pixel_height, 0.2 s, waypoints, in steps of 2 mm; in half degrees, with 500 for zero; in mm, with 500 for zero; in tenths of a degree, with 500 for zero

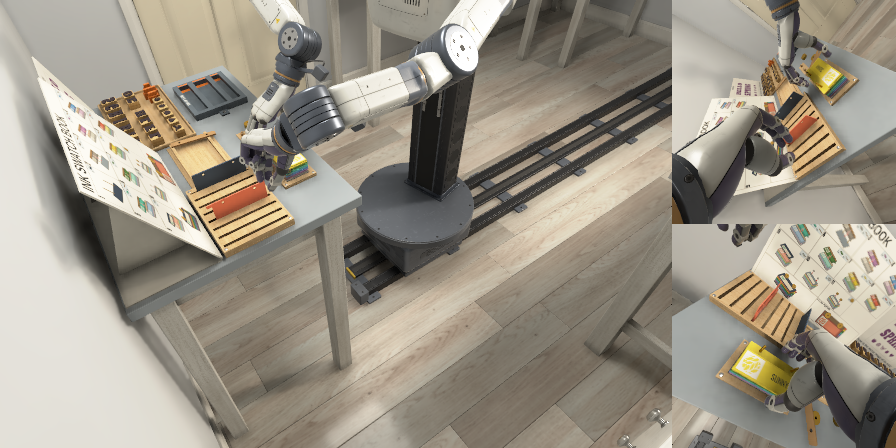R -168 605 840, 6 100 -3, -82 3 -57, 75, tips 15 2 124, 21 92 126, 4 92 126, -12 92 121, -27 91 108. L -158 529 625, -31 95 -8, 53 10 -84, 13, tips 15 -33 124, 23 -61 125, 7 -61 126, -10 -40 66, -21 -39 59. Base. Camera 1467, -5 72 69, 100 6 0

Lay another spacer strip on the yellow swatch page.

R277132445500500500501t500500500i500501500m500500500r500500500l500500500 L267178469500500500499t500499500i500500500r500500500l500500500 B500500500
